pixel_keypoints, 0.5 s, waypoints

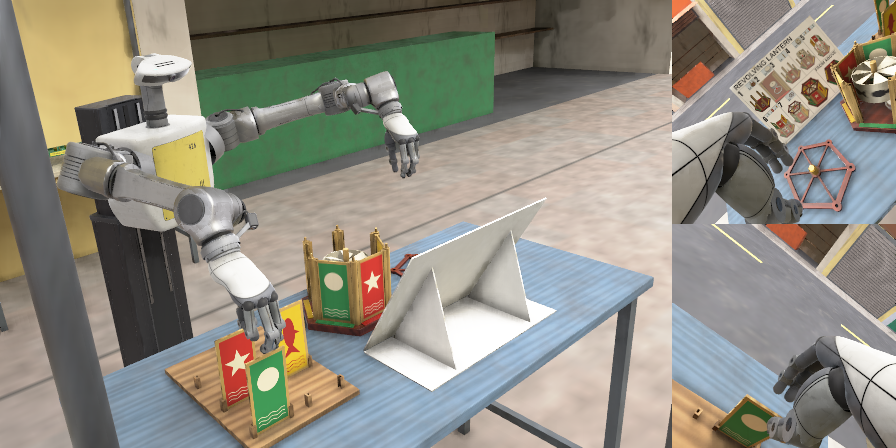R -123 188 1025, 7 93 36, 63 23 -74, 27, tips 15 29 134, 26 72 136, 7 72 135, -11 43 71. L 173 -147 1672, 7 93 36, -47 -29 84, 40, tips 14 -23 134, 26 -78 135, 7 -79 135, -11 -43 71. Base. Camera 728, -7 -93 -36

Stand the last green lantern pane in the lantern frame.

R420599511423688506434701515t501506500i500491500m500493500r500500499 L561352500556414502570422498t500501500i500500500m500500500r500500500 B500500500
